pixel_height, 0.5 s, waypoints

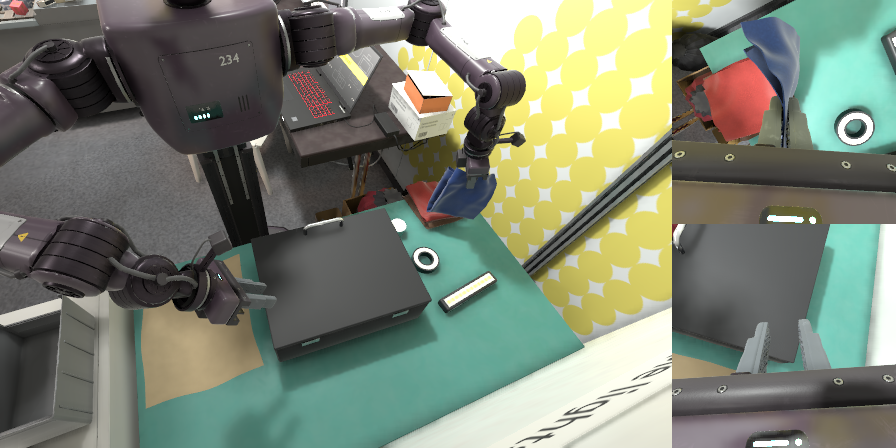R -100 567 238, 62 74 25, 60 -25 -76, 28. L 406 650 614, 24 97 3, -12 6 -99, 4. Base. Camera 848, 5 82 58, 100 -6 0

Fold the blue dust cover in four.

R262294281 L467184189498493501496 B500500500
